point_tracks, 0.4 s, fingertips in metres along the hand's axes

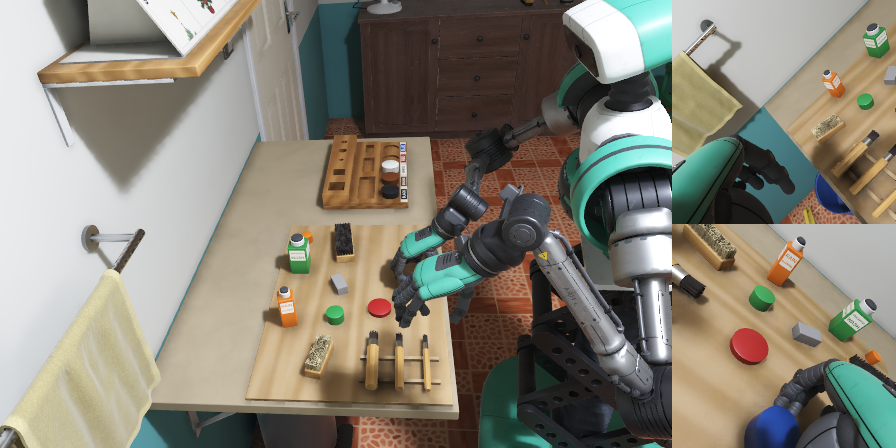R 183 124 1221, 8 81 58, -99 1 12, 47, tips 15 14 124, 24 76 126, 7 75 126, -10 40 66, -21 39 59. L 154 135 817, 8 81 58, 96 10 -27, 41, tips 16 -22 124, 21 -67 125, 4 -90 125, -12 -91 122, -27 -92 108. Base. Camera 857, -8 -81 -58
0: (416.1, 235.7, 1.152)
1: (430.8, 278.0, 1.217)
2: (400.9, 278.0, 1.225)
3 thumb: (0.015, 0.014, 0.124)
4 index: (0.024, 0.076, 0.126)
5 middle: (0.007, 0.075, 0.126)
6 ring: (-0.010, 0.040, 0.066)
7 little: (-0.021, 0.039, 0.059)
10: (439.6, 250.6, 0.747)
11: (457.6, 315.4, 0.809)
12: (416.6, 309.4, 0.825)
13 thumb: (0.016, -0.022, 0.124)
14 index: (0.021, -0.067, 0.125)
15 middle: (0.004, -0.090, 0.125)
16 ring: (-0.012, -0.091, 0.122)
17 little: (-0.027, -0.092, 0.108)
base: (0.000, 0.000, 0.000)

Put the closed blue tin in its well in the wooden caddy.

0: (416.1, 233.1, 1.148)
1: (427.0, 275.7, 1.214)
2: (404.6, 275.7, 1.220)
3 thumb: (0.016, 0.032, 0.122)
4 index: (0.023, 0.067, 0.124)
5 middle: (0.006, 0.066, 0.123)
6 ring: (-0.010, 0.040, 0.060)
7 little: (-0.020, 0.040, 0.055)
10: (439.6, 250.6, 0.747)
11: (457.5, 315.3, 0.809)
12: (416.8, 309.4, 0.825)
